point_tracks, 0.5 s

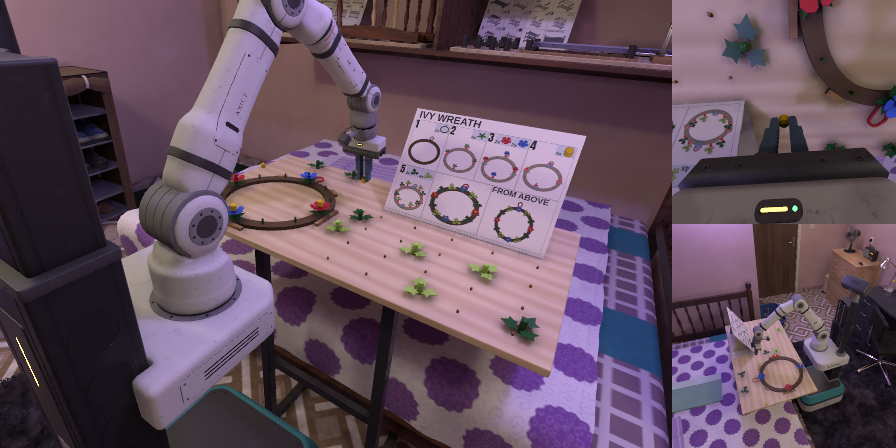R 80 -137 1113, 5 81 58, -84 -28 46, 14. Base. Camera 506, 4 -88 -47
0: (363.0, 135.4, 1.043)
1: (368.3, 176.3, 1.105)
2: (358.0, 173.6, 1.121)
base: (0.000, 0.000, 0.000)

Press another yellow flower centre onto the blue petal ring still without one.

0: (326.8, 126.9, 1.104)
1: (332.6, 165.8, 1.168)
2: (325.3, 163.9, 1.181)
